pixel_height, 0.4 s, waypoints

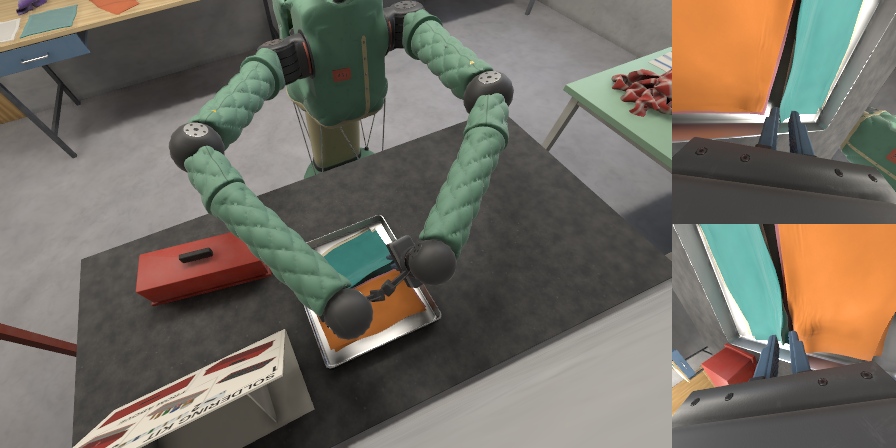R -73 743 258, -26 86 44, 42 51 -75, 16. L 92 746 354, -24 86 44, -43 -50 75, 15. Base. Camera 805, -6 84 53, 100 8 0

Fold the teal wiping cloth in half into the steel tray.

R327295086501501499511 L394256088500500500514 B500500500
